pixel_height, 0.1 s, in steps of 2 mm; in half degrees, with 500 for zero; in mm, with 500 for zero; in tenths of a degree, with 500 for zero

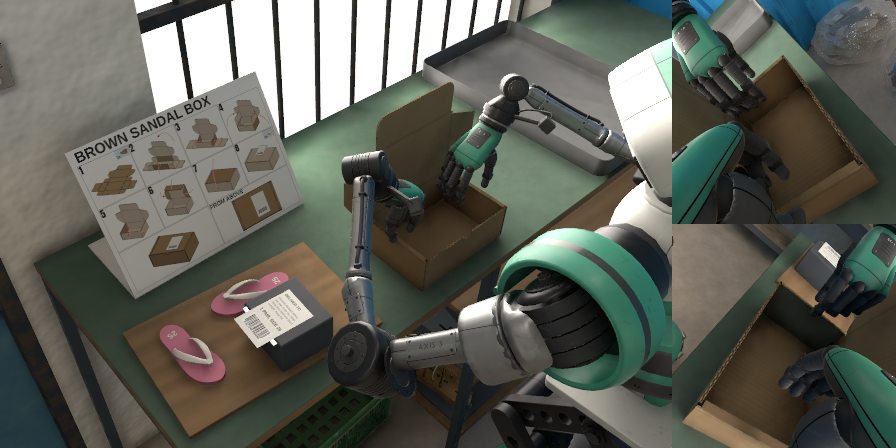R 284 953 1111, 3 100 1, -77 3 -64, 62, tips 15 8 125, 21 85 125, 4 85 125, -13 85 122, -28 98 105. L 132 945 979, -5 100 -2, -74 -5 -67, 18, tips 15 -24 124, 15 -69 125, 6 -45 79, -10 -40 66, -22 -39 59. Base. Camera 1867, 0 69 73, 100 -1 0

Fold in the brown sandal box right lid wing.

R481178468492514500499t500500500i500499501m500499500r500500500l500499501 L409214471496500509499t500500500i501500500m500501496r500500500l500500500 B500500500
